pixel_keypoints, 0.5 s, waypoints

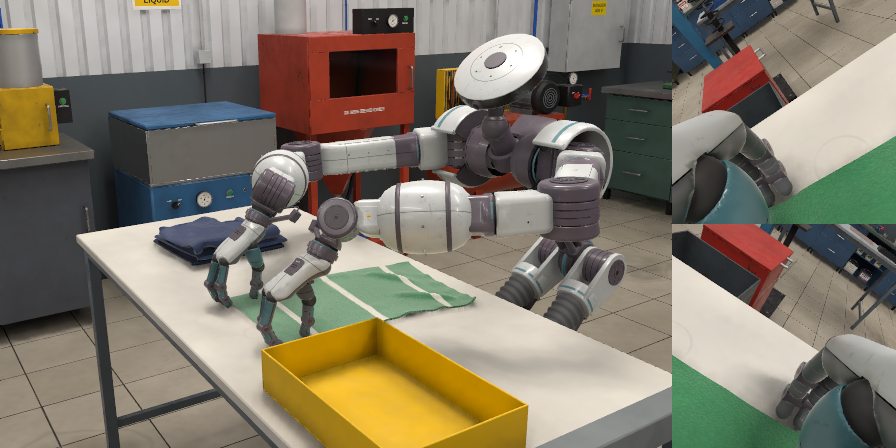R -220 163 1693, 5 95 29, -84 20 -50, 47, tips 21 24 153, 30 92 154, 6 92 154. L -94 220 1492, 4 95 31, 85 -19 49, 46, tips 22 -25 153, 30 -91 155, 6 -92 154. Base. Camera 658, -1 -96 -29

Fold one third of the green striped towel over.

R401533501415602498397610505t500506500i500496500m500490500 L452581503466657500444667505t500494500i500509499m500510500 B500500500
